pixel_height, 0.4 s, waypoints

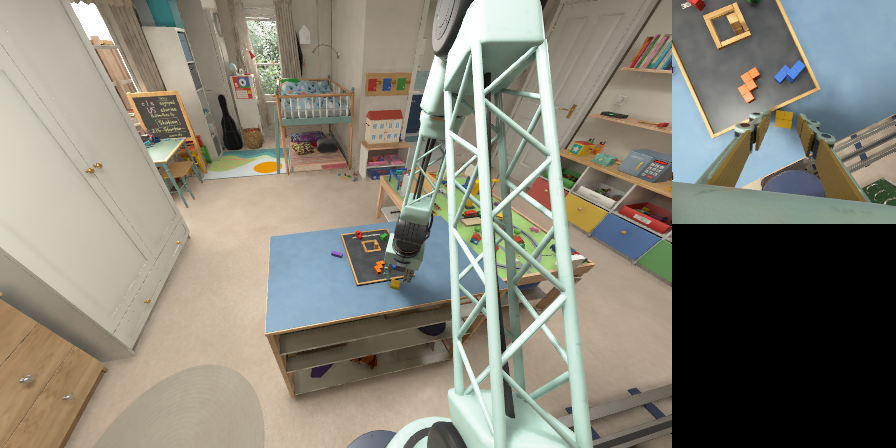R 254 748 599, 9 96 25, 93 0 -36, 54. Camera 816, 0 62 79, 100 0 0

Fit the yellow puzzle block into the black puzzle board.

R395279038500500500500
